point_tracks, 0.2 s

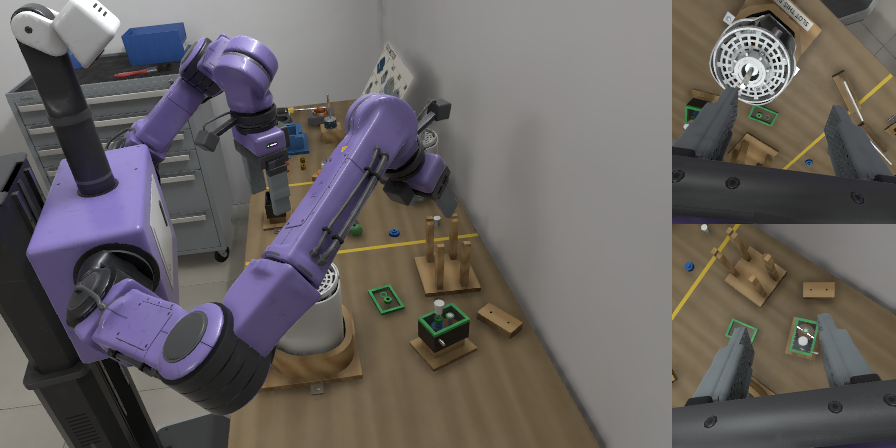R 148 -36 817, 44 41 80, 76 30 -58, 58. L -111 -48 862, 9 83 55, -54 -42 73, 78. Base. Camera 763, -9 -83 -55
0: (403.2, 161.3, 0.722)
1: (408.3, 193.2, 0.840)
2: (451.3, 206.9, 0.795)
10: (255.5, 126.6, 0.796)
11: (255.2, 183.3, 0.898)
12: (281.8, 206.0, 0.826)
base: (0.000, 0.000, 0.000)

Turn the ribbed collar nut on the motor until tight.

done
